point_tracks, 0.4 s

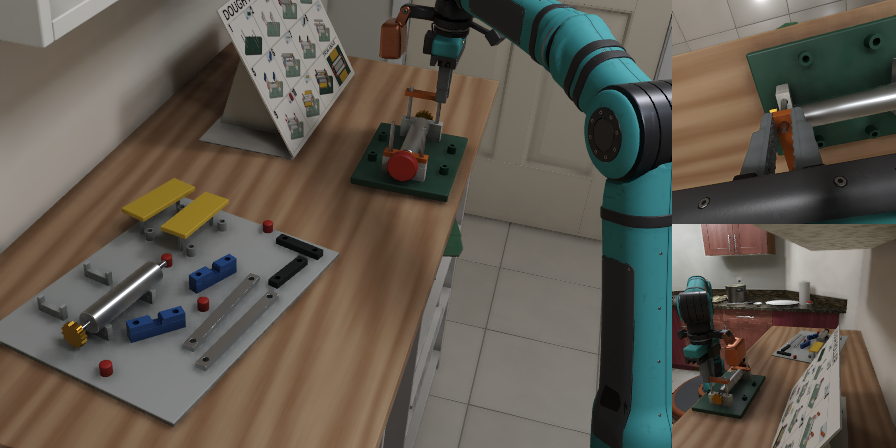R 199 -244 1647, -6 84 54, -28 51 -82, 15. Camera 807, 6 -83 -55
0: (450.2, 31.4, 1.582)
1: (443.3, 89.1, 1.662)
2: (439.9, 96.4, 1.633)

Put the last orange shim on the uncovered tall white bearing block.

0: (446.7, 54.1, 1.606)
1: (439.3, 111.5, 1.679)
2: (437.4, 115.8, 1.663)
